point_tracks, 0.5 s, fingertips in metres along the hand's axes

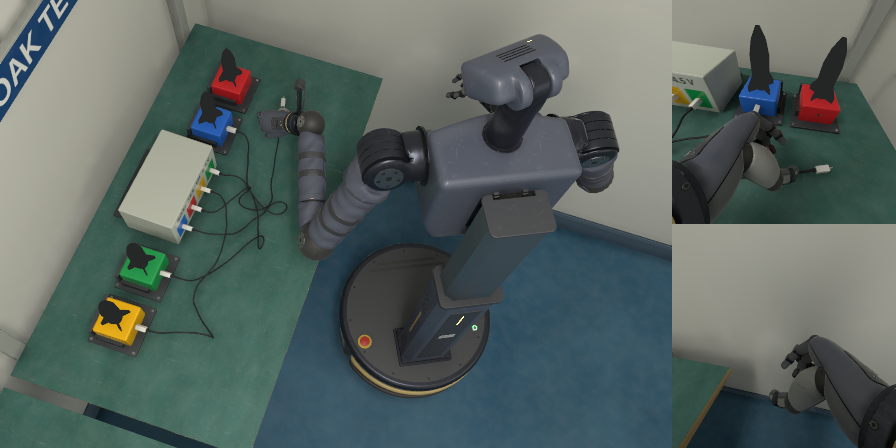R 331 -385 1819, -64 8 77, 37 -84 40, 23, tips 15 21 125, 15 73 125, 6 44 74, -10 40 66, -21 40 59. L -176 -315 1846, -4 -28 96, 99 -10 1, 22, tips 15 -21 124, 15 -73 126, 6 -43 74, -10 -40 66, -22 -39 60. Base. Camera 1635, 5 -40 -91
0: (487.4, 75.6, 1.727)
1: (450.2, 92.1, 1.810)
2: (454.8, 80.6, 1.827)
3 thumb: (0.015, 0.021, 0.125)
4 index: (0.015, 0.073, 0.125)
5 middle: (0.006, 0.044, 0.074)
6 ring: (-0.010, 0.040, 0.066)
7 little: (-0.021, 0.040, 0.059)
10: (270.8, 118.0, 1.731)
11: (280.7, 112.1, 1.846)
12: (265.9, 113.6, 1.846)
13 thumb: (0.015, -0.021, 0.124)
14 index: (0.015, -0.073, 0.126)
15 middle: (0.006, -0.043, 0.074)
16 ring: (-0.010, -0.040, 0.066)
17 little: (-0.022, -0.039, 0.060)
base: (0.000, 0.000, 0.000)

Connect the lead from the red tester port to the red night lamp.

0: (487.4, 75.6, 1.727)
1: (450.2, 92.2, 1.810)
2: (454.8, 80.6, 1.827)
7 little: (-0.021, 0.040, 0.060)
10: (280.8, 103.9, 1.781)
11: (291.2, 100.5, 1.897)
12: (276.7, 99.3, 1.896)
14 index: (0.015, -0.074, 0.125)
15 middle: (0.006, -0.044, 0.074)
17 little: (-0.021, -0.039, 0.060)
